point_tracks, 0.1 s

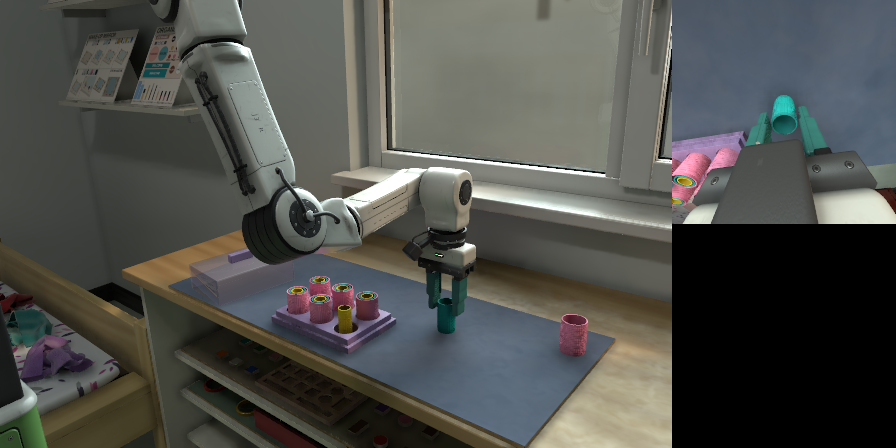R 209 152 1074, 5 95 31, 74 17 -65, 41. Base. Camera 549, -5 -95 -31
0: (445.9, 243.7, 1.037)
1: (431.6, 299.0, 1.094)
2: (459.5, 307.6, 1.054)
base: (0.000, 0.000, 0.000)

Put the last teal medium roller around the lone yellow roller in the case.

0: (446.0, 244.9, 1.038)
1: (433.5, 300.6, 1.093)
2: (457.8, 308.1, 1.058)
